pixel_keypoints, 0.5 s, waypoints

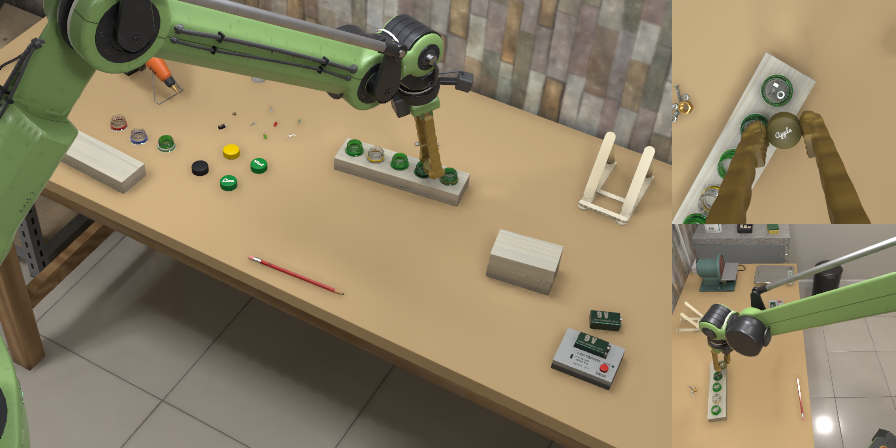R 161 -106 1889, 19 65 74, 31 67 -67, 28. Camera 1347, 1 -70 -71

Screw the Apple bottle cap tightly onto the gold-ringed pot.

R593331505599401500604412510
